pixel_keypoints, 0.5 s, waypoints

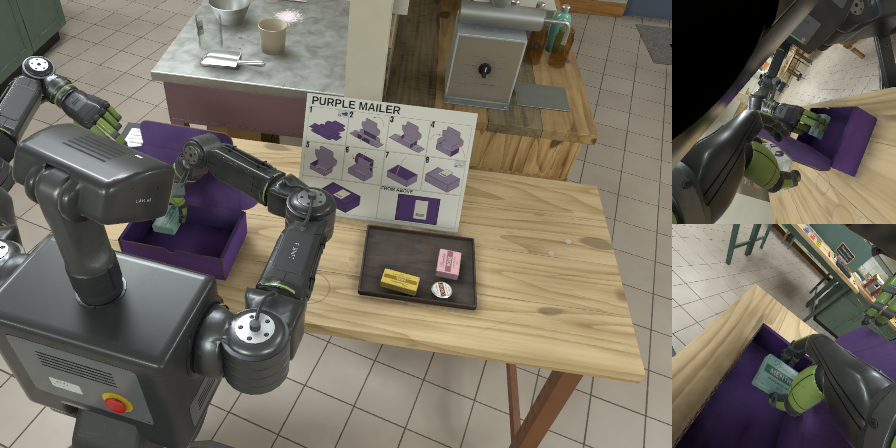R -387 -17 1352, -4 72 70, -98 -16 11, 45, tips 15 15 124, 23 75 125, 6 75 125, -10 43 56, -22 42 51. L -507 -180 1346, 51 62 60, -63 -20 75, 55, tips 15 -12 124, 24 -82 125, 7 -82 125, -10 -40 67, -21 -39 59. Base. Camera 1051, 5 -71 -70

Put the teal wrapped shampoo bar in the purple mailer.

R324463540343520539323515538t504543486i498476494m500479493r500499500l501499500 L240324500275379498285384502t500500500i500501500m500500501r500500501l500500500 B500500500
